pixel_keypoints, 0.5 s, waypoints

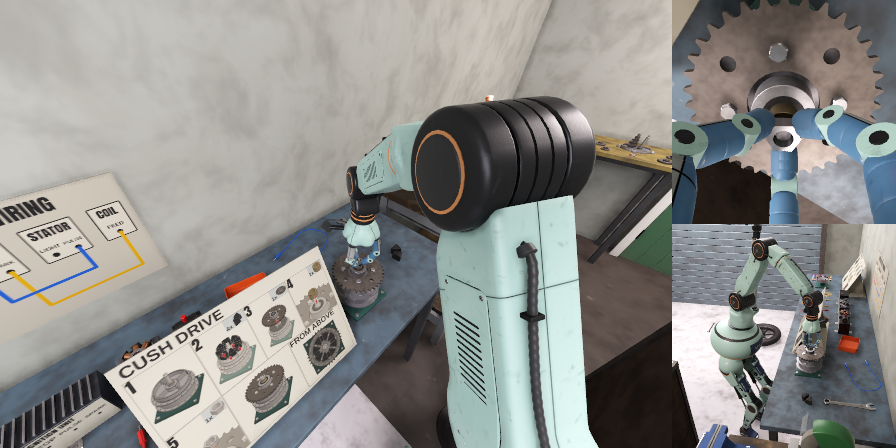R 65 102 712, 0 78 63, 59 -51 63, 14, tips 0 -15 146, 13 7 146, -13 8 146. Base. Camera 1534, 0 -78 -63

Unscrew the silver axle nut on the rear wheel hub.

R524504498523555504520548494t500512494i487492492m514492491
